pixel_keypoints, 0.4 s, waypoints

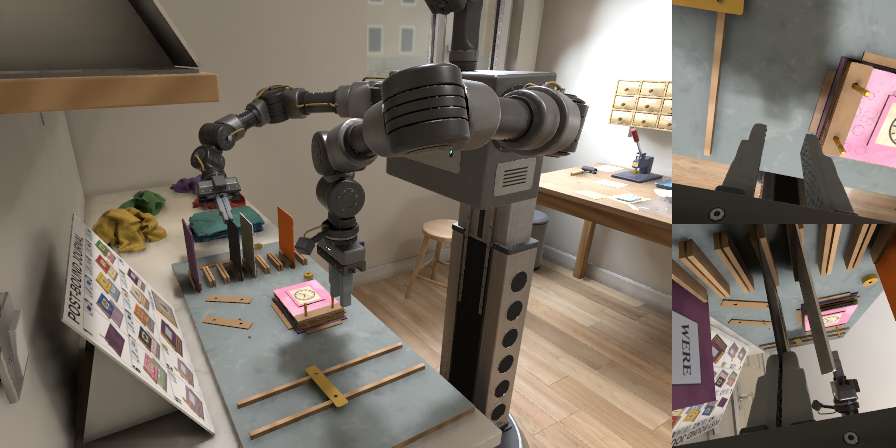R -286 -15 1138, 39 79 -47, 88 -17 44, 1. L 9 141 851, 1 93 36, -47 -32 82, 31. Base. Camera 1371, -1 -93 -36

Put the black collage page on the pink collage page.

R380421479388472476393471473 L503522500 B500500500
